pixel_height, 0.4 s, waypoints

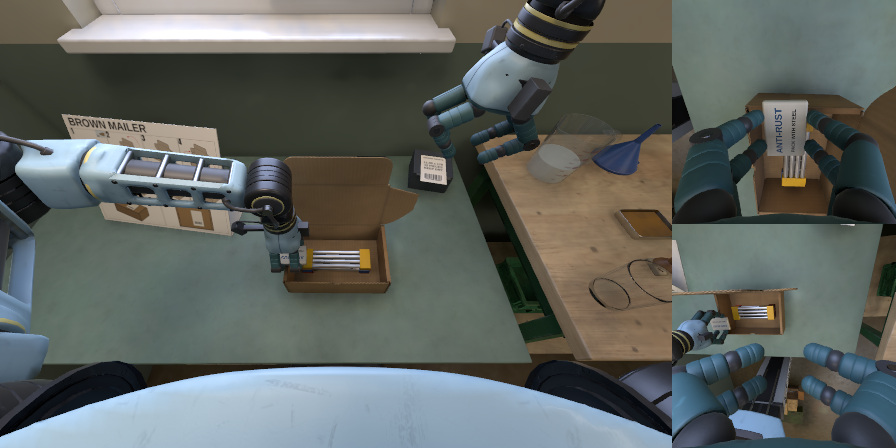R 175 239 272, -14 99 0, 99 14 -4, 33, tips 19 -25 109, 19 25 109, -19 25 109, -19 -25 110. L -101 492 234, -1 100 -1, -1 1 100, 42, tips 19 30 130, 19 -28 131, -19 -27 130, -19 31 131. Base. Head 0 57. Camera 611, 0 84 54, 100 0 0

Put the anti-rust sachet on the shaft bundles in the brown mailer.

R457154372500500500501t500500500i500500500m500500499r500500500 L337243122501501499486t500495499i500509498m500512497r500488498 B500500500 E500500
